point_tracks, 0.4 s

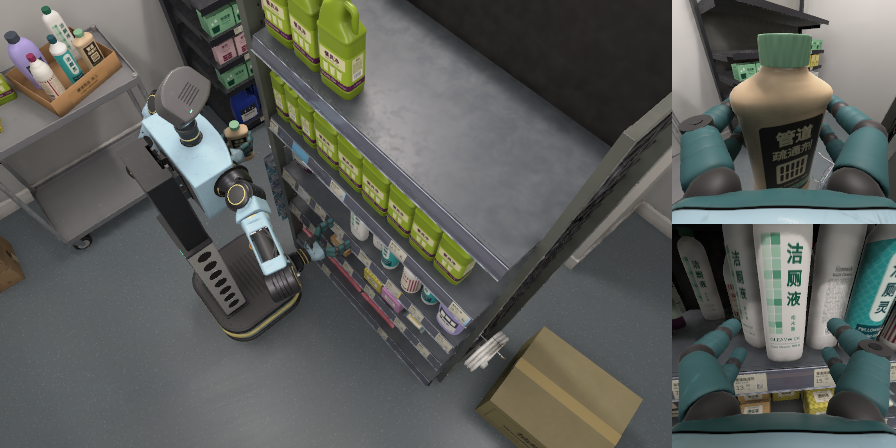R 10 36 1753, 82 -51 25, 57 72 -40, 89, tips 18 -53 131, 19 53 131, -19 53 131, -19 -53 131. L -382 -344 1927, 11 -88 47, 99 9 -8, 79, tips 19 48 131, 19 -47 131, -19 -47 131, -19 47 131. Base. Camera 1655, -3 -48 -88
0: (309.4, 250.9, 1.724)
1: (329.1, 222.1, 1.775)
2: (346.5, 244.4, 1.731)
3: (0.018, -0.053, 0.131)
4: (0.019, 0.053, 0.131)
5: (-0.019, 0.053, 0.131)
6: (-0.019, -0.053, 0.131)
10: (230.6, 160.0, 1.870)
11: (249.5, 135.9, 1.923)
12: (224.8, 134.1, 1.931)
13: (0.019, 0.048, 0.131)
14: (0.019, -0.047, 0.131)
15: (-0.019, -0.047, 0.131)
16: (-0.019, 0.047, 0.131)
base: (0.000, 0.000, 0.000)

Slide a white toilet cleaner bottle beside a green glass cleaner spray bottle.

0: (327.8, 239.2, 1.743)
1: (346.7, 211.3, 1.795)
2: (364.4, 233.0, 1.751)
3: (0.018, -0.053, 0.132)
10: (230.7, 159.8, 1.870)
11: (247.8, 135.6, 1.923)
12: (226.8, 134.0, 1.930)
13: (0.019, 0.020, 0.128)
14: (0.019, -0.008, 0.126)
15: (-0.019, -0.009, 0.125)
16: (-0.019, 0.009, 0.125)
